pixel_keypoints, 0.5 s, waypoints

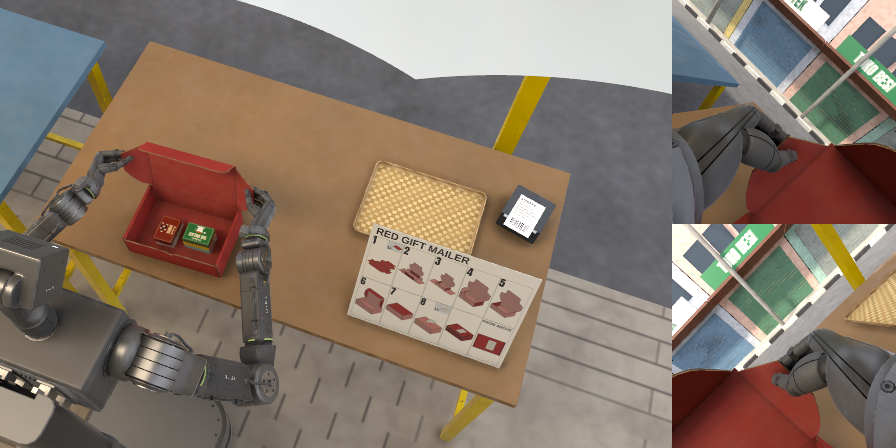R -220 -84 1750, -57 -71 42, 82 -48 31, 0, tips 14 33 104, 18 44 106, 4 44 104, -10 42 103, -24 42 92. L -544 -176 1781, 91 -29 28, 39 82 -42, 0, tips 14 -32 104, 20 -43 106, 4 -42 105, -10 -40 103, -23 -41 92. Base. Camera 2533, 4 -45 -89

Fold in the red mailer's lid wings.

R414509486399458499407455498t500514494i499490496m500497498r501495498l502498499 L256440481301416496297409496t499483493i497511496m499504498r501504498l500500500 B500500500
